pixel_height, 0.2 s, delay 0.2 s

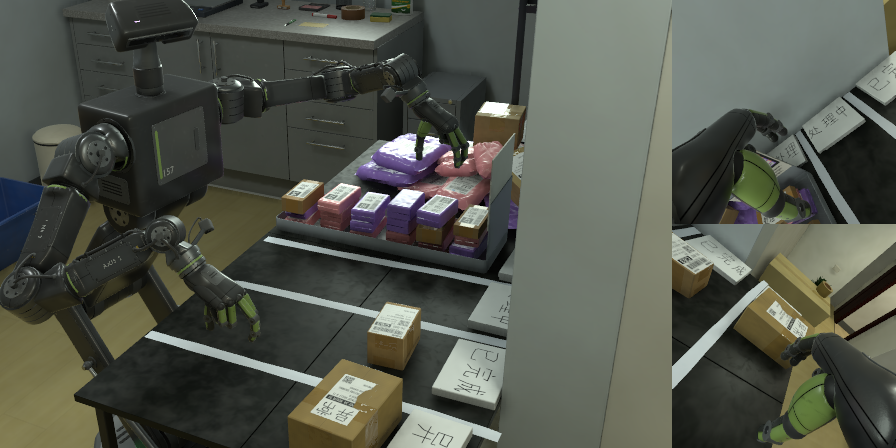R -215 889 1329, 7 100 -4, 90 -8 -43, 85, tips 15 -3 125, 24 96 125, 6 97 125, -10 40 66, -22 39 60. L 229 738 1804, 3 100 -2, -86 4 50, 84, tips 15 3 124, 24 -97 125, 6 -97 125, -10 -40 66, -21 -39 60. Base. Camera 1073, -1 45 89, 100 2 0

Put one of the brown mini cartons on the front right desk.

R231327184500500500499t499500499i500500500m500500500r500500500l500500500 L452170275499497499499t499500500i500500500m500500500r500500500l501500500 B500500500
